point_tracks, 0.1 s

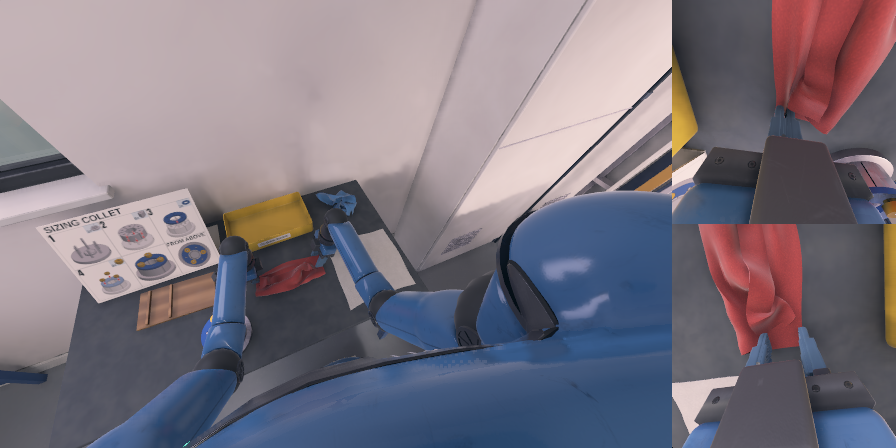R -71 133 925, -32 65 69, -37 -75 54, 41. L -295 202 883, 0 59 81, 37 75 -54, 2. Base. Camera 848, 0 -58 -81
0: (325.4, 238.5, 0.843)
1: (319.0, 264.4, 0.909)
2: (313.7, 251.2, 0.942)
10: (244.1, 263.5, 0.786)
11: (254.7, 281.0, 0.877)
12: (253.5, 275.6, 0.889)
base: (0.000, 0.000, 0.000)

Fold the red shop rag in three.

0: (324.8, 239.1, 0.847)
1: (318.5, 264.8, 0.912)
2: (313.3, 251.7, 0.945)
10: (244.4, 263.8, 0.790)
11: (254.7, 280.9, 0.882)
12: (253.7, 276.1, 0.893)
